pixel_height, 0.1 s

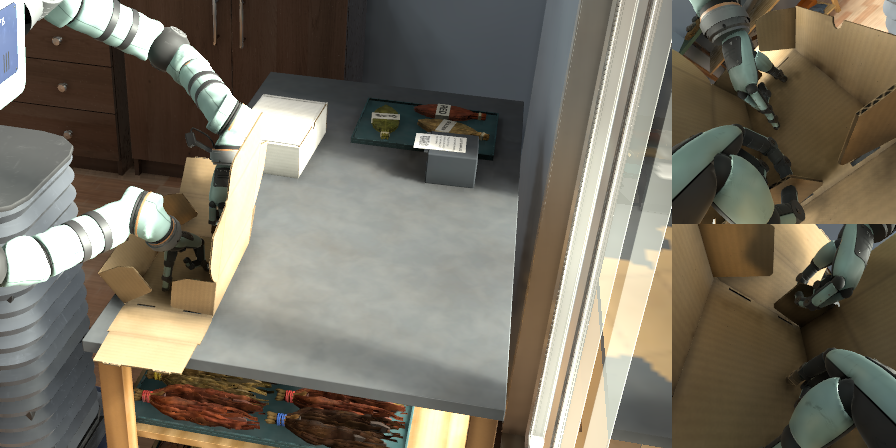R -229 970 1413, 1 100 0, 71 0 70, 57, tips 11 -9 104, 12 85 105, 5 37 62. L -182 936 1550, 1 98 17, 1 -17 98, 0, tips 14 -29 91, 18 -41 91, 6 -38 50. Base. Camera 982, 2 51 86, 100 -4 0

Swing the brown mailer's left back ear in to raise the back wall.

R186280001499500501496t502503501i501500500m500500499 L218223040500500501501t505488494i500508494m500501502
